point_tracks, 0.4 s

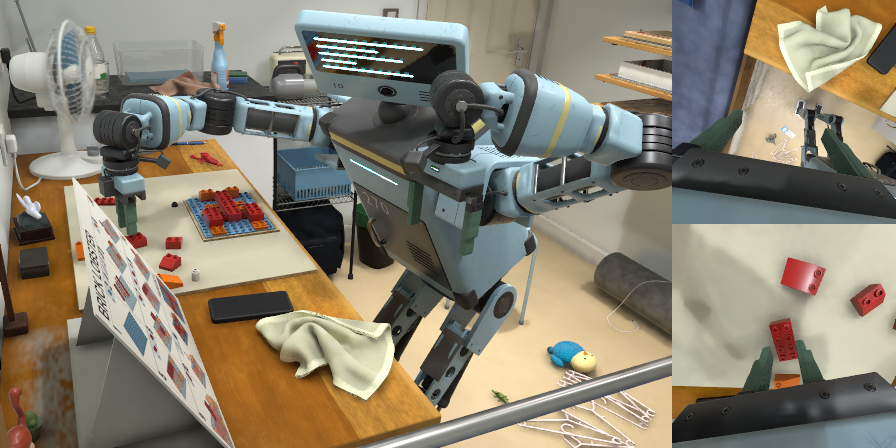R -438 3 1331, -5 90 42, 63 36 -69, 33. L 160 11 983, -5 91 42, -55 -38 74, 110. Base. Camera 645, 5 -91 -42
0: (121.2, 170.6, 1.280)
1: (121.7, 219.8, 1.349)
2: (131.7, 228.8, 1.313)
10: (447.5, 156.6, 0.932)
11: (411.2, 214.7, 1.031)
12: (467.9, 246.8, 0.934)
base: (0.000, 0.000, 0.000)

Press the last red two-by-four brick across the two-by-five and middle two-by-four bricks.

0: (122.2, 177.9, 1.287)
1: (122.7, 226.5, 1.355)
2: (132.7, 235.6, 1.319)
10: (447.6, 156.5, 0.932)
11: (411.3, 214.6, 1.031)
12: (467.9, 246.8, 0.934)
